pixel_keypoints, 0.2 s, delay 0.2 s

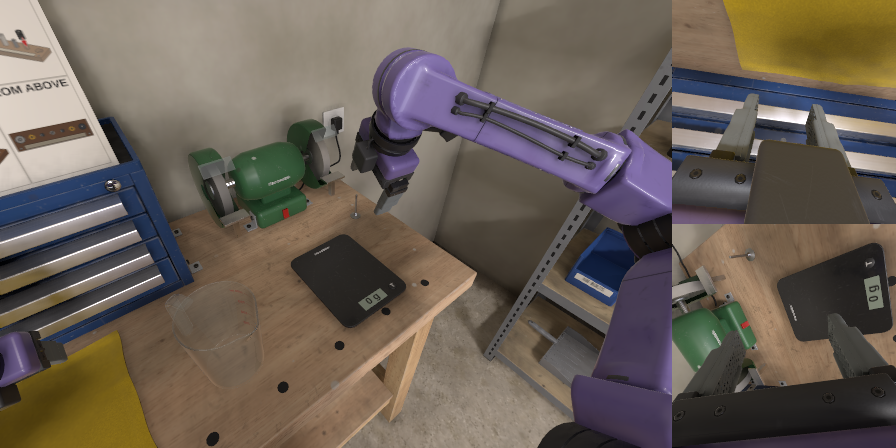R 61 -68 545, -13 41 90, 40 85 -33, 85. L -423 196 430, -32 32 89, -82 37 -43, 51. Base. Head -25 40. Camera 1422, 0 -77 -64

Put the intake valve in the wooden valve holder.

R550389573517414550551467587 L138723500
